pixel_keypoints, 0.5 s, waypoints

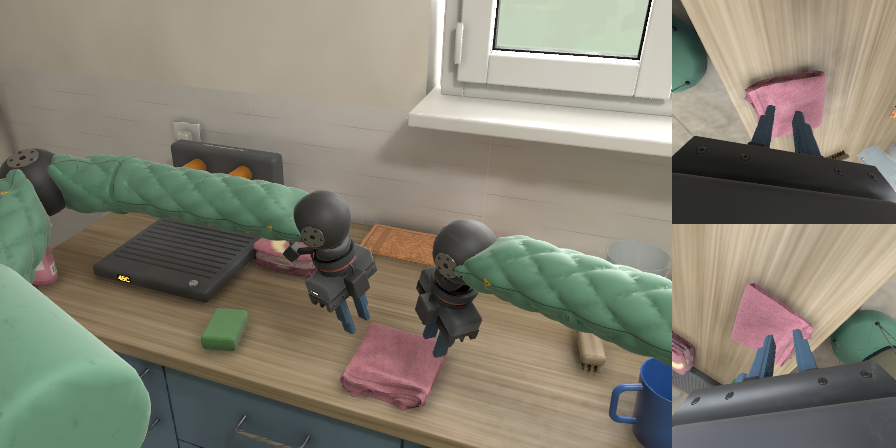R 158 185 982, -8 71 70, 33 68 -65, 26. L 34 159 1038, 26 79 55, 67 -56 48, 26. Camera 744, -2 -88 -47

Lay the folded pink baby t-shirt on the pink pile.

R632581528598644514624671524 L509538532534609528516636522
